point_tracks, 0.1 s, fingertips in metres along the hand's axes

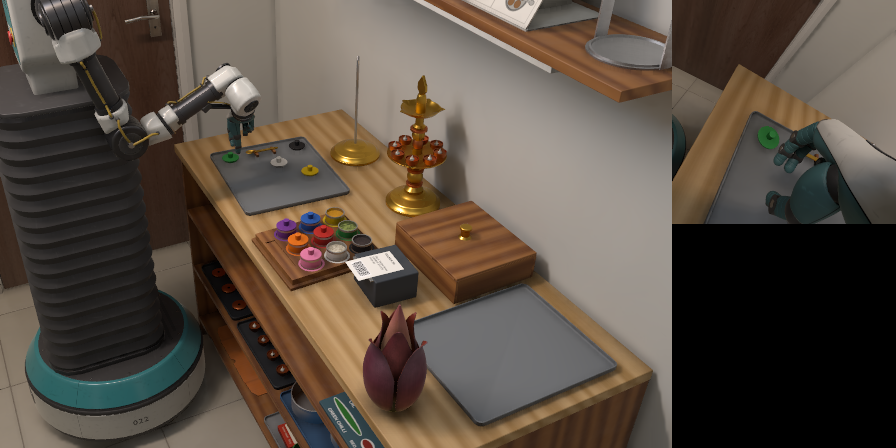R -281 -222 2167, -2 83 56, -24 -54 80, 29, tips 15 25 124, 24 69 125, 6 68 125, -10 40 66, -21 39 59. Base. Camera 1924, 2 -83 -56
0: (233.4, 105.6, 2.101)
1: (237.0, 148.5, 2.148)
2: (234.6, 140.6, 2.187)
3 thumb: (0.015, 0.025, 0.124)
4 index: (0.024, 0.069, 0.125)
5 middle: (0.006, 0.068, 0.125)
6 ring: (-0.010, 0.040, 0.066)
7 little: (-0.021, 0.039, 0.059)
base: (0.000, 0.000, 0.000)

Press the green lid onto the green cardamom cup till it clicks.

0: (233.2, 105.6, 2.102)
1: (236.8, 148.4, 2.149)
2: (234.5, 140.5, 2.188)
5 middle: (0.006, 0.069, 0.125)
base: (-0.001, -0.003, 0.029)
